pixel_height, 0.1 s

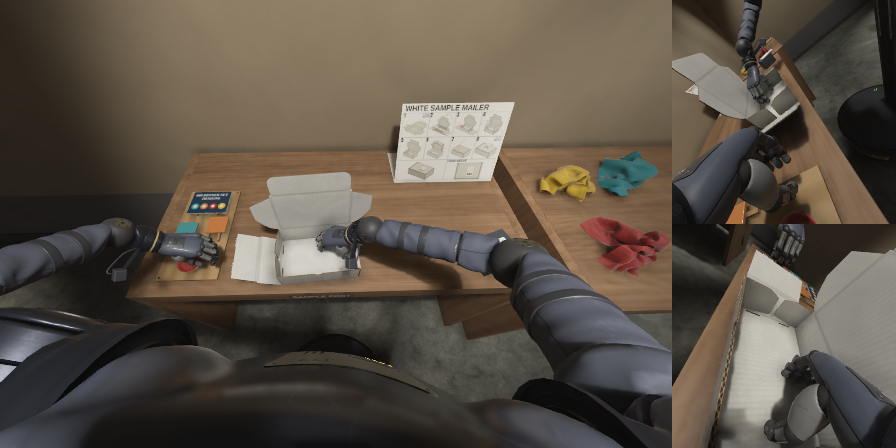R -10 704 337, 0 100 0, -93 0 38, 66, tips 15 8 124, 21 89 125, 4 90 125, -12 92 121, -27 93 108. L -407 653 278, 8 100 1, -99 9 -14, 26, tips 15 -26 124, 21 -67 125, 4 -68 125, -13 -68 122, -28 -71 109. Base. Head 8 57. Camera 721, 0 84 54, 100 0 0

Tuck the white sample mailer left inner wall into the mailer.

R334255000498500498505t500495500i501501500m500500501r500500500l500499500 L207261064499500502501t500501500i500499500m500500500r500500500l500500500
